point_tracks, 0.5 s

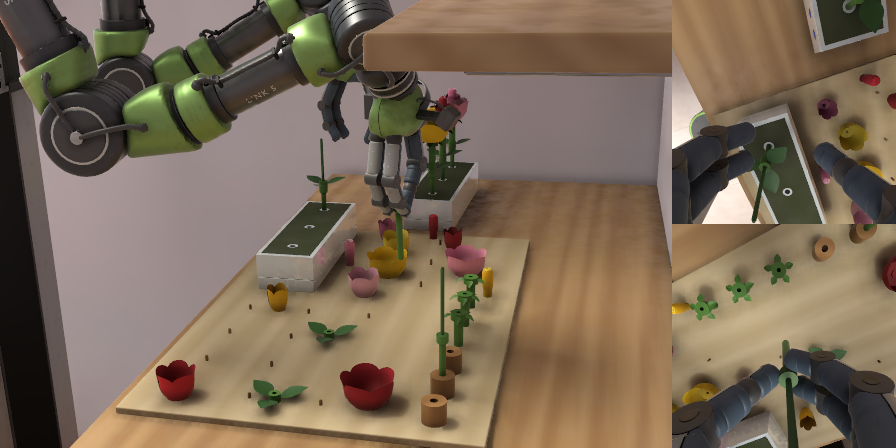R 80 -29 1199, 4 95 31, -57 28 -77, 5, tips 0 -12 146, 12 9 146, -12 12 147. L 30 -150 1573, 2 95 33, 78 19 -60, 43, tips 0 31 146, 12 -29 147, -12 -29 147. Base. Camera 546, -4 -95 -32
0: (397.4, 105.5, 1.161)
1: (404.4, 197.5, 1.208)
2: (394.1, 202.8, 1.189)
3: (0.000, -0.012, 0.146)
4: (0.012, 0.009, 0.146)
5: (-0.012, 0.012, 0.147)
10: (351.9, 58.4, 1.534)
11: (368.5, 134.1, 1.554)
12: (338.2, 129.0, 1.592)
13: (0.000, 0.031, 0.146)
14: (0.012, -0.029, 0.147)
15: (-0.012, -0.029, 0.147)
base: (0.000, 0.000, 0.000)

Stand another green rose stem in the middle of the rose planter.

0: (346.9, 94.4, 1.282)
1: (354.6, 178.5, 1.329)
2: (345.9, 182.6, 1.312)
3: (0.000, -0.010, 0.145)
4: (0.012, 0.008, 0.146)
5: (-0.012, 0.010, 0.146)
10: (363.0, 71.8, 1.550)
11: (380.8, 146.2, 1.570)
12: (349.6, 141.7, 1.607)
15: (-0.012, -0.029, 0.146)
